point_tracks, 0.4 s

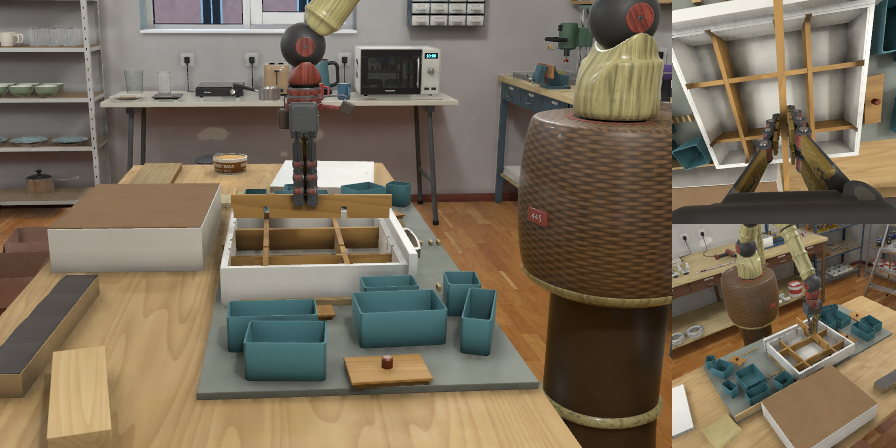R -57 -57 1492, 1 96 27, -1 27 -96, 9. Base. Camera 509, 0 -96 -27
0: (303.7, 130.9, 1.459)
1: (305.2, 191.6, 1.506)
2: (304.5, 195.2, 1.478)
base: (0.000, 0.000, 0.000)

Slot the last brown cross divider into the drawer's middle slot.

0: (302.6, 149.3, 1.460)
1: (303.6, 209.9, 1.503)
2: (304.0, 212.7, 1.484)
